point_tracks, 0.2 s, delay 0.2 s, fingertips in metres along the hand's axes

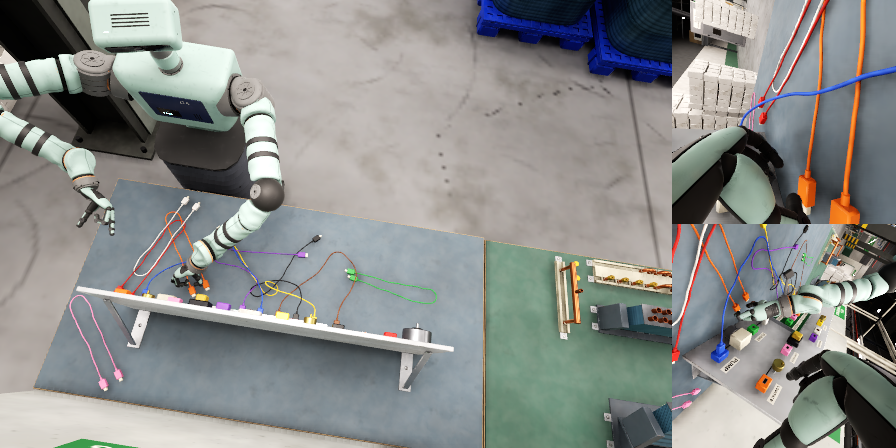R -697 13 1079, -24 97 -2, 97 24 -3, 60, tips 13 -10 103, 13 88 104, 5 37 62. L -491 210 1241, -3 77 64, 100 -3 8, 20, tips 13 -17 90, 14 -62 92, 5 -36 62. Base. Camera 1290, 6 -35 -93
0: (105.7, 187.5, 1.081)
1: (82.2, 224.1, 1.080)
2: (108.4, 230.8, 1.078)
3 thumb: (0.013, -0.010, 0.103)
4 index: (0.013, 0.088, 0.104)
5 middle: (0.005, 0.037, 0.062)
10: (179.6, 260.3, 1.165)
11: (194.3, 285.4, 1.242)
12: (182.1, 285.9, 1.239)
13 thumb: (0.013, -0.017, 0.090)
14 index: (0.014, -0.062, 0.092)
15 middle: (0.005, -0.036, 0.062)
base: (0.000, 0.000, 0.000)

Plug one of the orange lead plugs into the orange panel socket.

0: (105.7, 187.4, 1.081)
1: (82.2, 224.1, 1.080)
2: (108.4, 230.7, 1.078)
3 thumb: (0.012, -0.010, 0.103)
5 middle: (0.006, 0.037, 0.062)
10: (175.5, 261.2, 1.187)
11: (194.8, 283.7, 1.268)
12: (182.8, 287.1, 1.261)
13 thumb: (0.013, -0.016, 0.090)
